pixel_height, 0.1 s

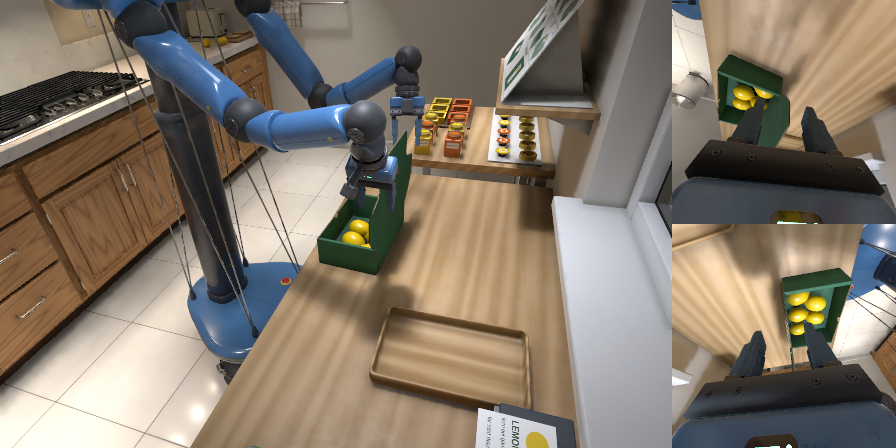R 58 487 801, 11 93 34, -93 -2 36, 55. L 172 510 1159, -5 92 -39, 99 0 -13, 53. Base. Camera 728, -3 56 83, 100 6 0

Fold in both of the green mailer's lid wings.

R376200239500500500500 L412140236504527502503 B500500500
